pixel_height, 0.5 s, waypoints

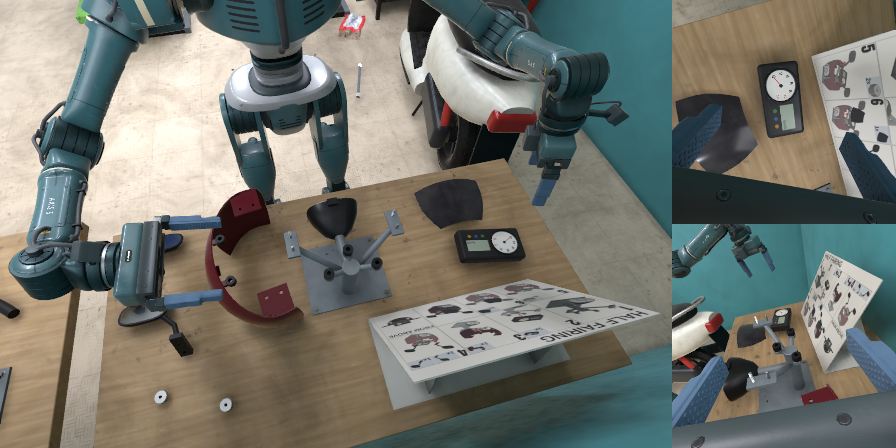R -182 457 190, 96 21 18, 19 -2 -98, 110. L 408 525 390, 18 96 -21, -30 -15 -94, 110. Base. Camera 786, 1 88 48, 100 -1 0

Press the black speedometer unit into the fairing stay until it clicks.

R256272269505477490500 L493236079517461494500
